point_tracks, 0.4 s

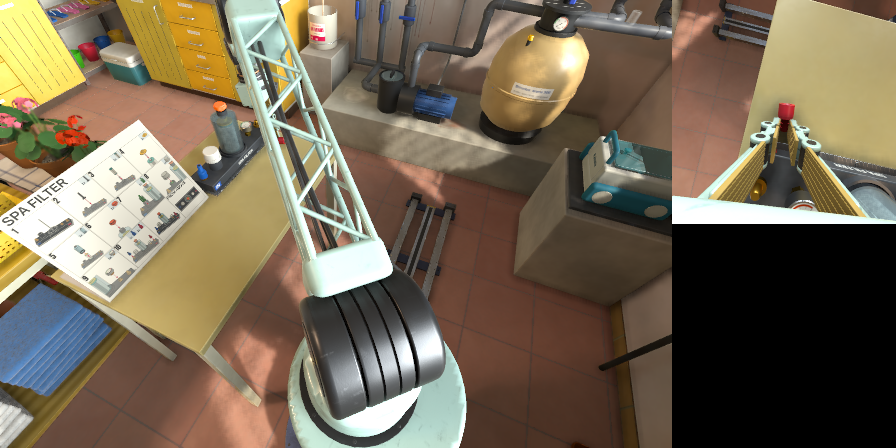R -253 -356 1302, 18 66 73, -31 74 -60, 15. Base. Camera 1623, 0 -63 -78
0: (262.5, 108.0, 1.214)
1: (274.5, 132.8, 1.312)
2: (270.8, 137.8, 1.291)
base: (0.000, 0.000, 0.000)

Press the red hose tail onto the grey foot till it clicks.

0: (263.1, 106.9, 1.213)
1: (274.1, 132.6, 1.308)
2: (271.0, 136.6, 1.290)
